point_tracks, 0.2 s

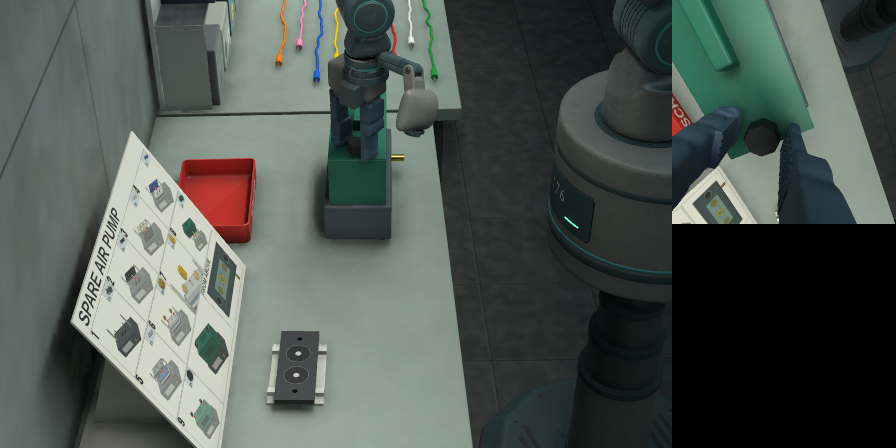R 48 -116 1759, 3 80 60, 75 39 -54, 41. Camera 1146, -2 -80 -60
0: (364.9, 82.2, 1.686)
1: (351.1, 142.2, 1.775)
2: (380.7, 155.8, 1.742)

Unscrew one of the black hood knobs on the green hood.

0: (359.1, 84.4, 1.682)
1: (354.3, 141.2, 1.777)
2: (366.7, 161.4, 1.731)
